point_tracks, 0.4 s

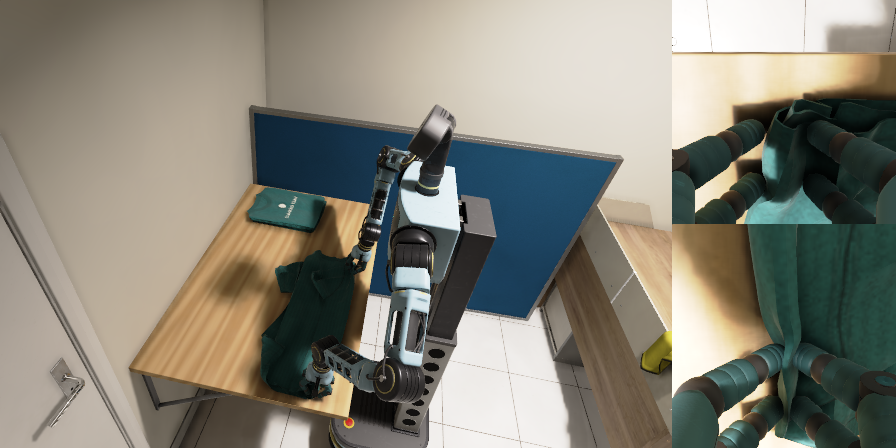R 79 193 1758, -28 73 63, -94 -33 -4, 0, tips 18 -5 132, 19 11 133, -19 10 133, -19 -7 133. L -66 533 1318, -17 76 62, -97 -25 4, 24, tips 18 21 131, 19 -19 131, -19 -20 131, -19 20 131. Base. Camera 1259, 8 -78 -62
0: (362.1, 248.4, 1.683)
1: (355.3, 268.2, 1.759)
2: (351.0, 266.7, 1.758)
3: (0.018, -0.005, 0.132)
4: (0.019, 0.011, 0.133)
5: (-0.019, 0.010, 0.133)
6: (-0.019, -0.007, 0.133)
10: (320.1, 367.0, 1.243)
11: (308.2, 385.2, 1.319)
12: (321.2, 388.8, 1.317)
13: (0.018, 0.021, 0.131)
14: (0.019, -0.019, 0.131)
15: (-0.019, -0.020, 0.131)
16: (-0.019, 0.020, 0.131)
base: (0.000, 0.000, 0.000)

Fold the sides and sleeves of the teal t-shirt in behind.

0: (362.1, 248.5, 1.683)
1: (355.3, 268.3, 1.759)
2: (351.0, 266.8, 1.758)
3: (0.018, 0.029, 0.109)
4: (0.019, -0.034, 0.096)
5: (-0.019, -0.035, 0.095)
6: (-0.019, 0.038, 0.093)
10: (318.8, 366.8, 1.244)
11: (308.7, 385.4, 1.319)
12: (317.3, 387.8, 1.318)
13: (0.018, 0.013, 0.131)
14: (0.019, -0.011, 0.131)
15: (-0.019, -0.012, 0.131)
16: (-0.019, 0.011, 0.131)
